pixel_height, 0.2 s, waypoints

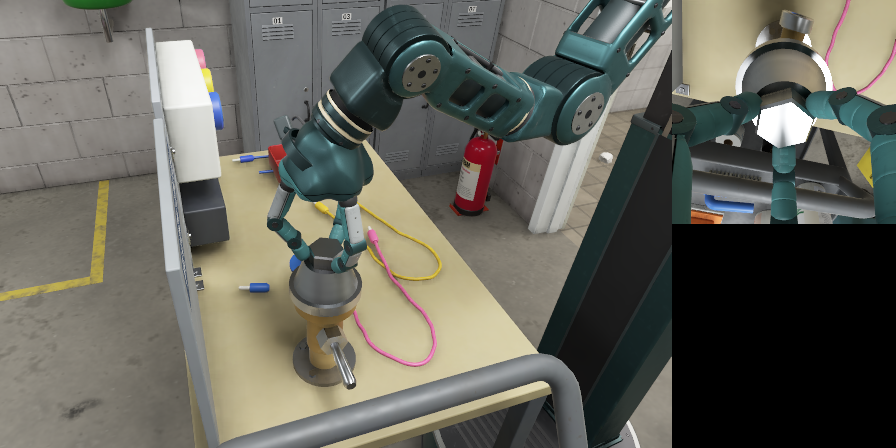R -2 374 452, 1 100 0, 100 -1 7, 37, tips 0 -26 152, 23 13 152, -23 13 152. Camera 583, 2 60 80, 100 -3 0

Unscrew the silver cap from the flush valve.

R325248209499478501486t500501500i498499499m501499499
